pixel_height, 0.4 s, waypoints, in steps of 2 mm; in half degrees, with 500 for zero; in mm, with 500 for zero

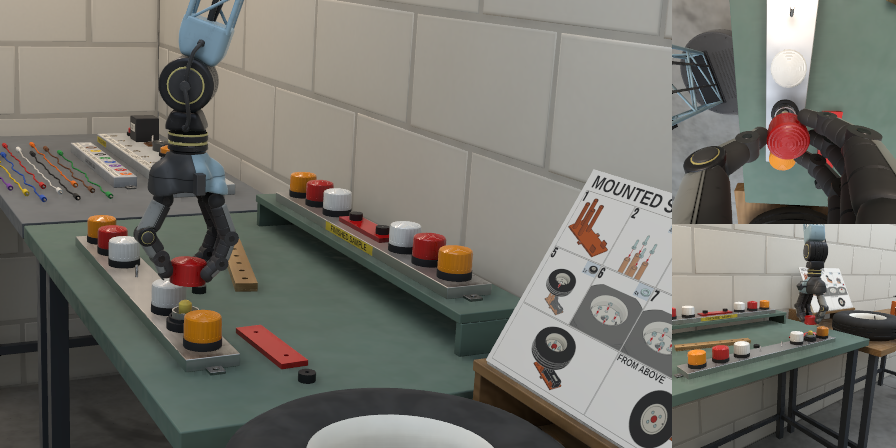R -208 475 1630, 0 100 -1, 90 1 43, 48, tips 0 -31 174, 30 26 176, 0 40 179, -30 25 176. Camera 1448, 1 24 97, 100 -5 0

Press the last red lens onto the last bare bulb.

R184269482500500500485t500530488i500488496m500468491r500488496
